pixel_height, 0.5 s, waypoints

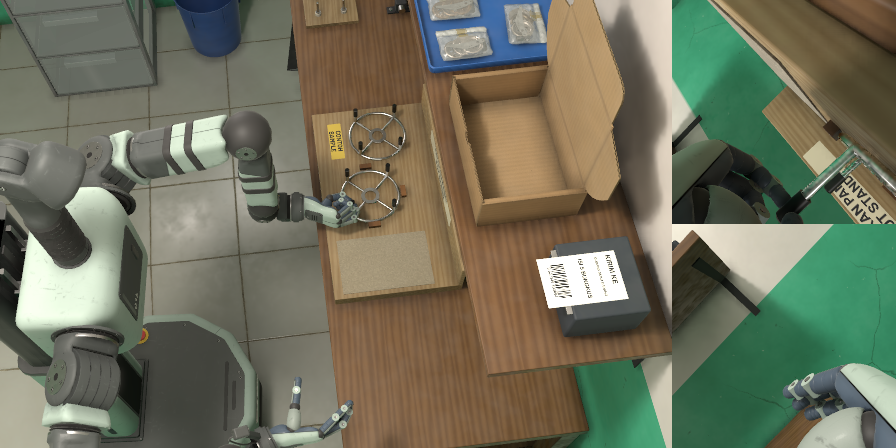R -65 1387 383, 42 -10 90, 91 11 -41, 81, tips 13 -10 103, 18 89 104, 3 90 105, -11 90 102. L -5 1540 858, 80 10 59, -60 5 80, 0, tips 14 -31 90, 15 -50 92, 6 -36 58, -8 -35 51. Base. Camera 1634, -3 89 46, 100 3 0

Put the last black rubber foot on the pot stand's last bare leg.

R322393247500500500500 L354200091500500500501t500499500i500502500m500500500r500500501 B500500500
